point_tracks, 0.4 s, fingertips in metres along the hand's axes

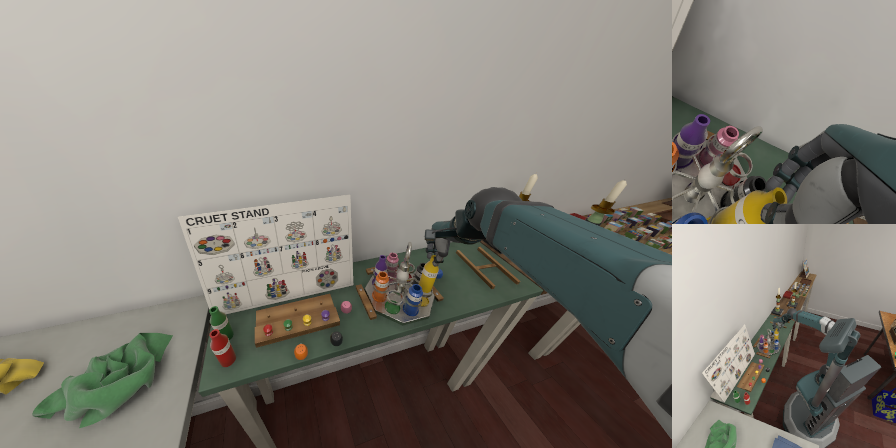R 253 87 572, 0 83 55, 12 -55 83, 10, tips 16 35 124, 25 59 125, 6 60 126. Base. Camera 571, 0 -83 -55
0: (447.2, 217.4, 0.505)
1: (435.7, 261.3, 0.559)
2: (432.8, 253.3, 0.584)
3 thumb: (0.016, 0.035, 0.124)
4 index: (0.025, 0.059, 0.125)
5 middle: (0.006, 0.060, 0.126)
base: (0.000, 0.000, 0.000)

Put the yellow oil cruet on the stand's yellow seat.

0: (445.9, 220.3, 0.503)
1: (434.9, 261.6, 0.565)
2: (432.8, 256.0, 0.581)
3 thumb: (0.017, 0.050, 0.119)
4 index: (0.022, 0.051, 0.122)
5 middle: (0.006, 0.051, 0.121)
